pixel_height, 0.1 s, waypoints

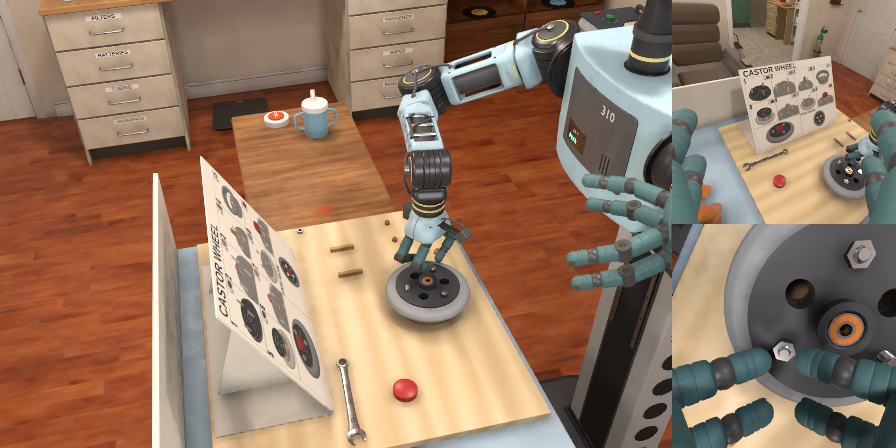R 134 876 982, 0 100 0, -68 0 -73, 13, tips 19 -15 109, 19 14 109, -19 14 109, -19 -14 109. L 267 496 606, -88 28 38, 37 -11 92, 112, tips 19 66 131, 19 -66 131, -19 -66 131, -19 66 131. Base. Camera 942, -3 62 79, 100 4 0

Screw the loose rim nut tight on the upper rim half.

R423267055500499500499t500500500i500500499m500500500r500500501 L588229445500500500500 B500500501
